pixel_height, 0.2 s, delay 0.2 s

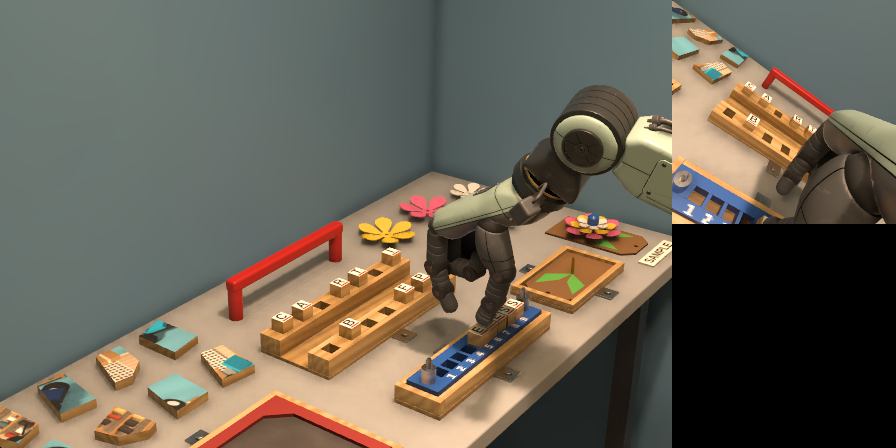R 144 595 1091, 0 100 0, -74 0 67, 13, tips 19 34 148, 21 79 150, 8 52 86, -13 49 77. Camera 670, 0 41 91, 100 0 0

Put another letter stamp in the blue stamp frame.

R395294080500499500501t500500501i500499500m500500502r500500502
